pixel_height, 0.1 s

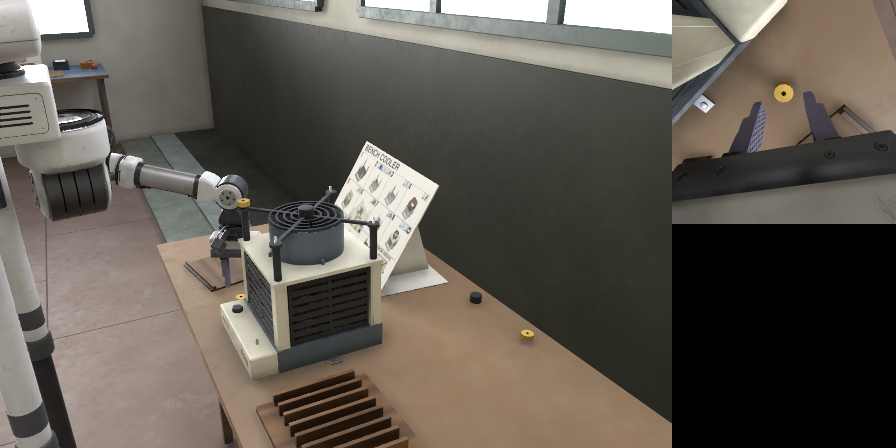R -241 669 1223, 0 100 0, -100 0 4, 44. Base. Camera 725, -1 40 92, 100 2 0

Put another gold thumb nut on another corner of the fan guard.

R239284046 B500500500
